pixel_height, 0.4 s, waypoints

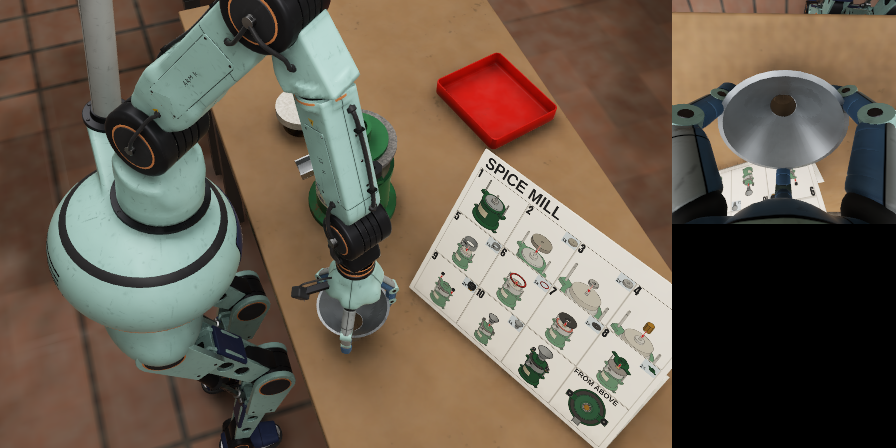R 33 1201 673, 0 100 1, 18 -1 98, 98, tips 0 -64 147, 48 25 146, -47 25 146. Base. Camera 1275, 0 82 58, 100 0 0

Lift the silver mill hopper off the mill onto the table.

R352314064500500500485t500512501i488490500m512491500 B500500500
